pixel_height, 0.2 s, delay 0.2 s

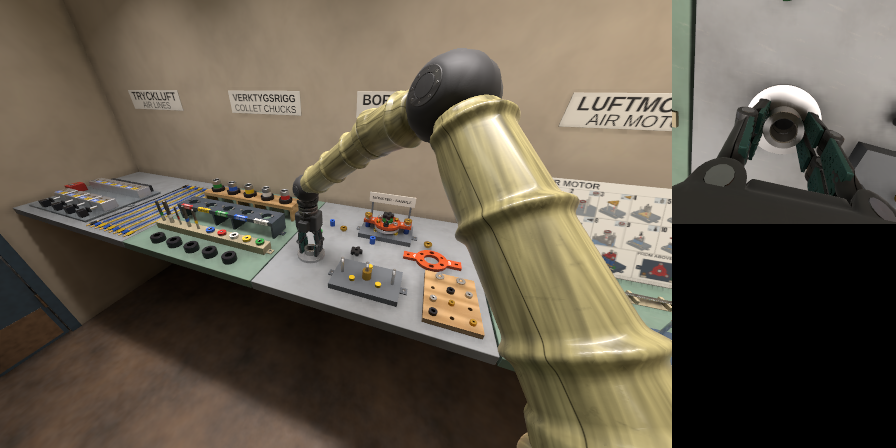R -91 504 677, 0 100 -1, 94 -1 -35, 46. Base. Head -2 31. Camera 536, 0 51 86, 100 0 0

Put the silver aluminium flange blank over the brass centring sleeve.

R310244043500500500492 E501500
